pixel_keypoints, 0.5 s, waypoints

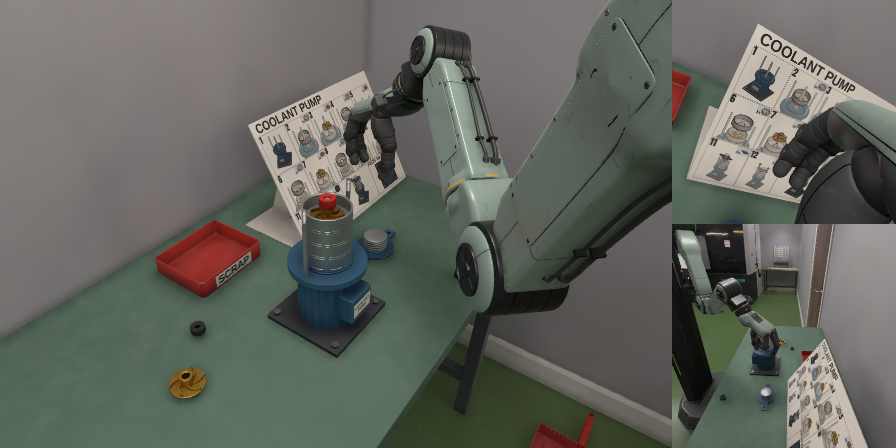R 65 -113 922, -1 81 59, -53 -50 68, 56, tips 19 18 149, 31 93 150, 8 94 150, -13 48 80. Camera 678, 1 -82 -58

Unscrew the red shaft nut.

R505297346511421352498391364t500500500r500501499
